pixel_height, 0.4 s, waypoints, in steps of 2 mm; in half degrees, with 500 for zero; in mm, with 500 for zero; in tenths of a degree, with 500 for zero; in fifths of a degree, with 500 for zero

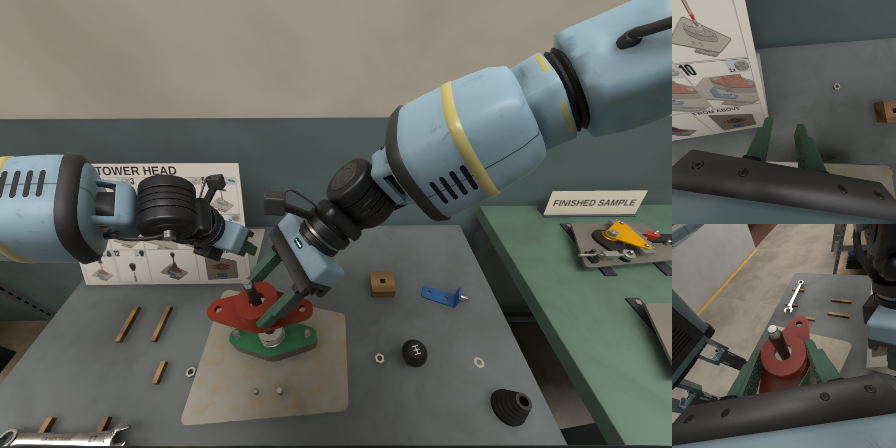R -109 335 174, -69 60 -41, -50 1 86, 57. L -198 422 341, 15 90 40, 94 -1 -34, 31. Base. Head 0 46. Camera 1336, 0 72 70, 100 0 0

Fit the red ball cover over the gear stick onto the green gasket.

R266317472500500499489 L243246457 B500500500
